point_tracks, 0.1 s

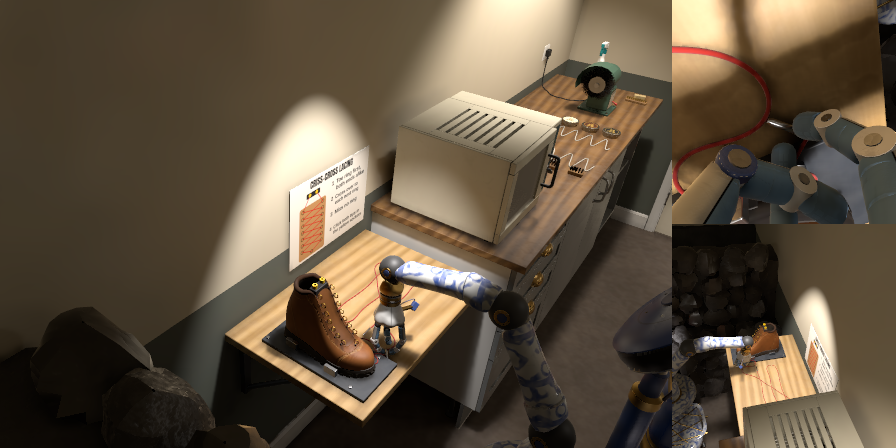R 146 356 1704, -3 93 36, 3 36 -93, 24, tips 0 28 102, 14 8 147, -13 8 146. Base. Camera 2038, 5 -84 -54
0: (388.6, 310.4, 1.660)
1: (385.0, 342.9, 1.724)
2: (386.6, 351.4, 1.683)
3: (0.000, 0.028, 0.102)
4: (0.014, 0.008, 0.147)
5: (-0.013, 0.008, 0.146)
base: (0.000, 0.000, 0.000)

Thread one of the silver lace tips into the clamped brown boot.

0: (388.4, 312.1, 1.664)
1: (384.7, 344.5, 1.727)
2: (386.4, 353.0, 1.687)
3: (0.000, 0.028, 0.103)
